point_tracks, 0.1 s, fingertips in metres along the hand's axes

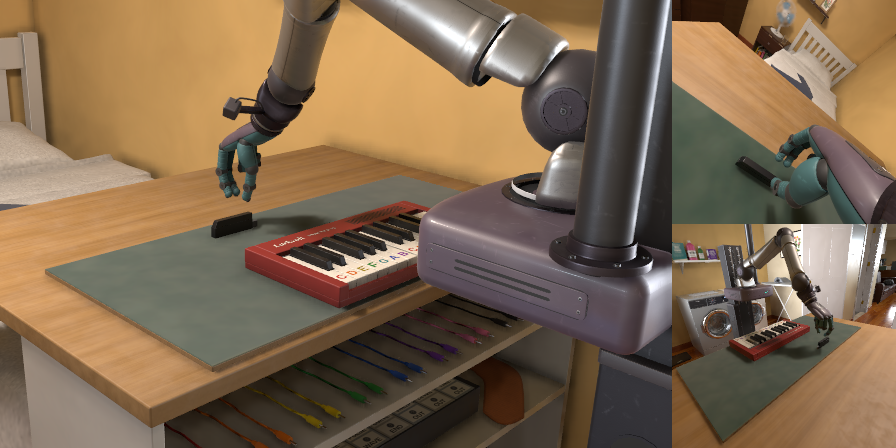R -170 -58 1433, -3 95 32, -73 -24 65, 22, tips 15 28 124, 24 65 126, 6 65 125, -10 40 66, -22 40 59. Base. Camera 496, 3 -95 -32
0: (237.8, 123.0, 1.395)
1: (246.1, 192.8, 1.420)
2: (230.6, 187.8, 1.447)
3 thumb: (0.015, 0.028, 0.124)
4 index: (0.024, 0.065, 0.126)
5 middle: (0.006, 0.065, 0.125)
6 ring: (-0.010, 0.040, 0.066)
7 little: (-0.022, 0.040, 0.059)
base: (0.000, 0.000, 0.000)

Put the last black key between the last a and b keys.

0: (236.6, 127.9, 1.398)
1: (244.8, 197.5, 1.423)
2: (229.7, 192.2, 1.451)
3 thumb: (0.015, 0.028, 0.125)
5 middle: (0.006, 0.066, 0.126)
7 little: (-0.021, 0.040, 0.059)
